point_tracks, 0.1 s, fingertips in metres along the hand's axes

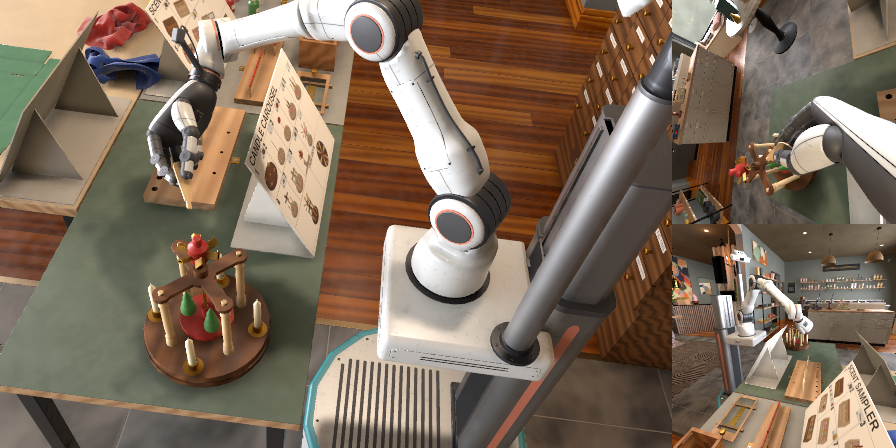R -289 -97 1129, 28 86 -43, -83 44 34, 0, tips 23 58 176, 31 81 177, 5 76 175, -14 57 94, -30 56 85. Base. Camera 1059, 9 -67 -74
0: (171.7, 121.7, 1.181)
1: (185.7, 169.2, 1.126)
2: (177.8, 174.1, 1.133)
3 thumb: (0.023, 0.058, 0.176)
4 index: (0.031, 0.081, 0.177)
5 middle: (0.005, 0.076, 0.175)
6 ring: (-0.014, 0.057, 0.094)
7 little: (-0.030, 0.056, 0.085)
base: (0.000, 0.000, 0.000)

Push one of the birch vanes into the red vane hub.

0: (174.3, 134.5, 1.174)
1: (187.0, 177.3, 1.105)
2: (179.3, 183.2, 1.112)
3 thumb: (0.023, 0.063, 0.175)
4 index: (0.030, 0.078, 0.177)
5 middle: (0.005, 0.073, 0.174)
7 little: (-0.030, 0.056, 0.084)
